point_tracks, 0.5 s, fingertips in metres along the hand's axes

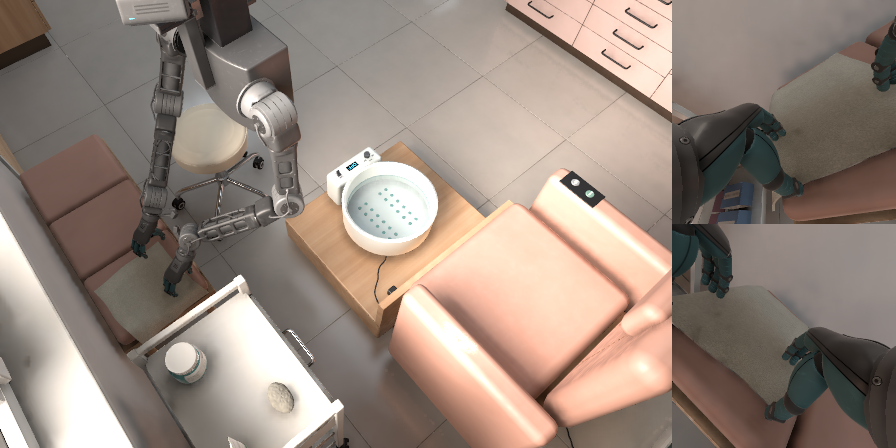R -678 83 1895, 0 49 87, -60 69 -39, 76, tips 15 1 124, 21 93 126, 4 92 125, -12 93 122. L -557 202 1826, 0 50 87, 62 -68 39, 76, tips 15 -1 124, 21 -92 126, 4 -92 125, -12 -93 122. Base. Camera 1796, -1 -49 -87
0: (141.9, 229.8, 1.791)
1: (162.0, 236.3, 1.914)
2: (142.9, 254.7, 1.877)
3 thumb: (0.015, 0.001, 0.124)
4 index: (0.021, 0.093, 0.126)
5 middle: (0.004, 0.092, 0.125)
6 ring: (-0.012, 0.093, 0.122)
10: (169.8, 265.3, 1.722)
11: (189.2, 269.9, 1.845)
12: (169.4, 289.4, 1.807)
13 thumb: (0.015, -0.001, 0.124)
14 index: (0.021, -0.092, 0.126)
15 middle: (0.004, -0.092, 0.125)
16 ring: (-0.012, -0.093, 0.122)
base: (0.000, 0.000, 0.000)

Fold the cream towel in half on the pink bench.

0: (144.7, 234.6, 1.818)
1: (164.8, 240.1, 1.942)
2: (146.1, 258.6, 1.905)
3 thumb: (0.015, 0.001, 0.125)
10: (172.1, 269.9, 1.749)
11: (191.4, 273.2, 1.872)
12: (172.3, 292.9, 1.837)
16 ring: (-0.013, -0.093, 0.122)
